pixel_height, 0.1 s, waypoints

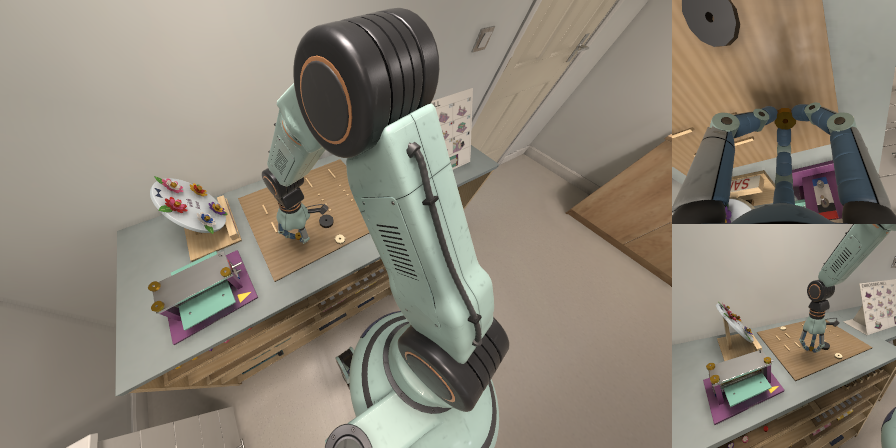R -123 621 387, 0 100 0, -35 0 -94, 19, tips 0 -17 146, 17 9 146, -14 8 146. Base. Camera 691, 0 82 57, 100 0 0

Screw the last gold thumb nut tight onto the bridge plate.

R282233103500472500485t500508496i487493494m511495494 B500500500
